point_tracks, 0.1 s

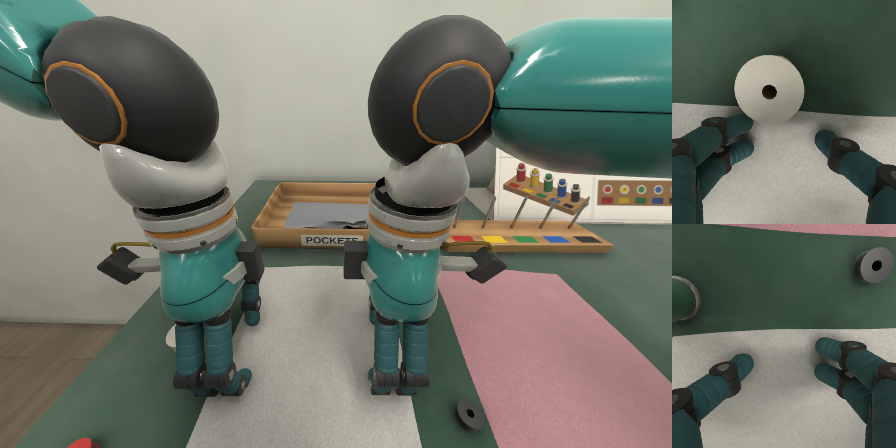R 51 130 250, -1 85 52, 1 52 -85, 50, tips 0 -34 145, 12 33 146, -12 33 146. L -104 131 249, 1 85 52, 0 -52 85, 50, tips 0 34 145, 12 -33 146, -12 -32 146. Base. Head 3 32. Camera 260, 0 -85 -53
0: (398.2, 256.6, 0.187)
1: (375.7, 312.9, 0.279)
2: (387.1, 374.1, 0.220)
3: (0.000, -0.034, 0.145)
4: (0.012, 0.033, 0.146)
5: (-0.012, 0.033, 0.146)
10: (207.9, 257.3, 0.187)
11: (251.1, 313.9, 0.279)
12: (228.3, 375.4, 0.219)
13: (0.000, 0.034, 0.145)
14: (0.012, -0.033, 0.146)
15: (-0.012, -0.032, 0.146)
base: (0.000, 0.000, 0.000)
head: (0.054, 0.560)

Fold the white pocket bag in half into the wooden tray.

0: (397.9, 257.9, 0.188)
1: (377.6, 324.3, 0.268)
2: (384.3, 360.0, 0.233)
3: (0.000, -0.015, 0.140)
4: (0.012, 0.019, 0.143)
5: (-0.012, 0.019, 0.143)
10: (208.4, 258.7, 0.188)
11: (247.4, 325.4, 0.267)
12: (234.1, 361.3, 0.232)
13: (0.000, 0.015, 0.140)
14: (0.012, -0.018, 0.143)
15: (-0.012, -0.017, 0.143)
